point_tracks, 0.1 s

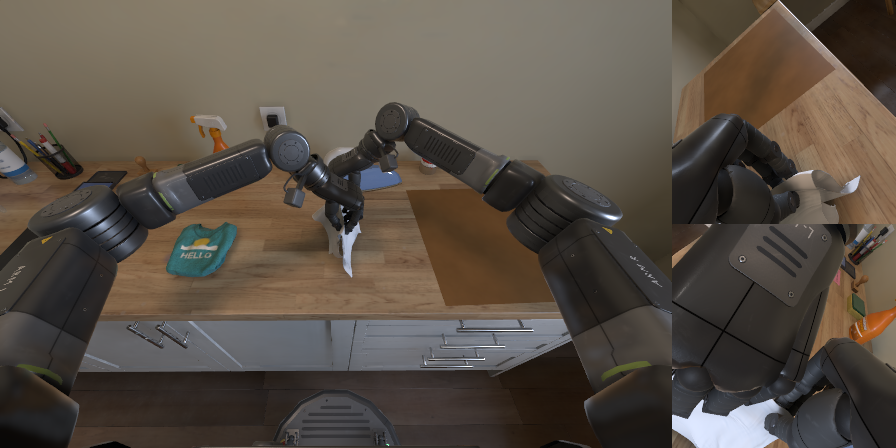R 17 -64 634, 0 67 74, -100 -7 6, 0, tips 16 36 125, 17 52 126, 4 49 125, -12 47 122, -28 49 109. L 19 7 570, 0 67 74, -100 2 -2, 0, tips 13 -36 124, 23 -51 125, 4 -51 126, -12 -48 122, -28 -49 109. Base. Head 0 48. Camera 1481, 0 -67 -74
0: (342.6, 156.6, 0.545)
1: (345.5, 197.9, 0.633)
2: (337.7, 197.4, 0.635)
3: (0.016, 0.036, 0.125)
4: (0.017, 0.052, 0.126)
5: (0.004, 0.049, 0.125)
6: (-0.012, 0.047, 0.122)
7: (-0.028, 0.049, 0.109)
10: (344.8, 185.0, 0.481)
11: (339.0, 226.3, 0.570)
12: (347.7, 226.1, 0.571)
13: (0.013, -0.036, 0.124)
14: (0.023, -0.051, 0.125)
15: (0.004, -0.051, 0.126)
16: (-0.012, -0.048, 0.122)
17: (-0.028, -0.049, 0.109)
base: (0.000, 0.000, 0.000)
head: (-0.001, 0.835)

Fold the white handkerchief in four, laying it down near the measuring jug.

0: (342.9, 144.0, 0.521)
1: (345.9, 188.7, 0.610)
2: (337.8, 188.2, 0.611)
3: (0.017, 0.061, 0.115)
4: (0.019, 0.037, 0.120)
5: (0.005, 0.044, 0.122)
6: (-0.012, 0.048, 0.122)
7: (-0.027, 0.050, 0.109)
10: (345.3, 171.3, 0.458)
11: (339.1, 216.6, 0.547)
12: (348.3, 216.4, 0.547)
13: (0.017, -0.057, 0.116)
14: (0.020, -0.040, 0.120)
15: (0.005, -0.043, 0.122)
16: (-0.012, -0.045, 0.120)
17: (-0.027, -0.050, 0.109)
head: (-0.004, 0.834)
